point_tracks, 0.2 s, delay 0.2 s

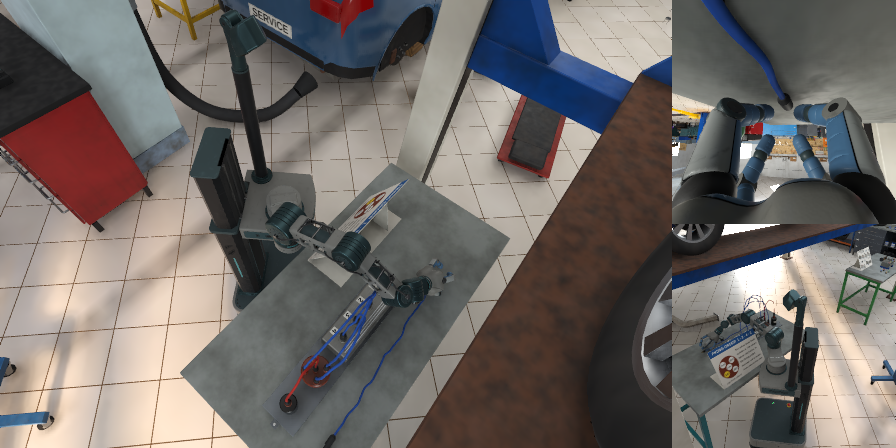R 410 198 1448, 59 -9 81, -8 -99 -5, 43, tips 0 -31 158, 31 0 157, 0 31 158, -32 0 158. Base. Camera 1363, 4 -51 -86
0: (427.8, 280.1, 1.351)
1: (440.1, 281.4, 1.449)
2: (439.0, 265.5, 1.446)
3: (0.000, -0.031, 0.158)
4: (0.031, 0.000, 0.157)
5: (0.000, 0.031, 0.158)
6: (-0.032, 0.000, 0.158)
base: (0.000, 0.000, 0.000)

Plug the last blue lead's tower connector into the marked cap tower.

0: (426.5, 281.8, 1.368)
1: (438.8, 283.0, 1.466)
2: (437.6, 267.2, 1.462)
5: (0.000, 0.032, 0.158)
